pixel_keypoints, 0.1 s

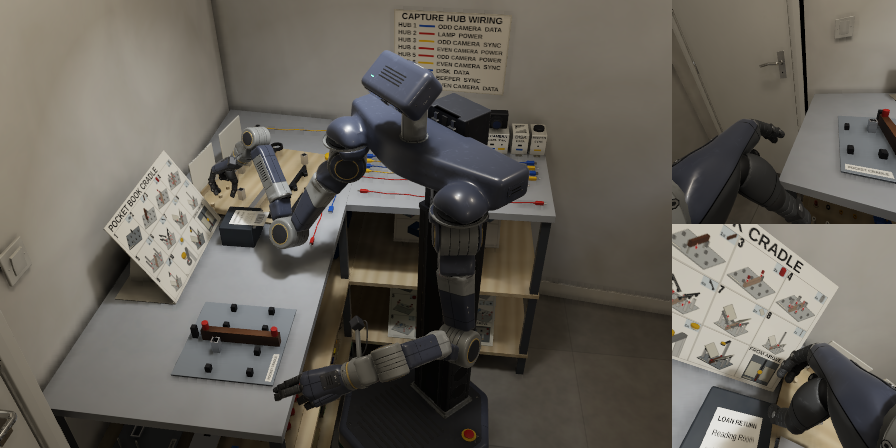R -356 -102 2035, -3 83 56, -93 -22 29, 38, tips 15 20 124, 24 73 126, 6 74 125, -10 41 65, -21 39 59. L -76 370 1430, -41 43 80, 87 -6 48, 96, tips 15 12 123, 23 -106 124, 6 -106 125, -10 -40 66, -21 -39 60. Base. Camera 1260, -5 -80 -60

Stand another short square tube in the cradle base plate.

R384394515396448513377441514t500500500i500500500m500500500r500500500l500500499 L486724500t500500500i499500500m500500500r500500500l500500501 B500500500
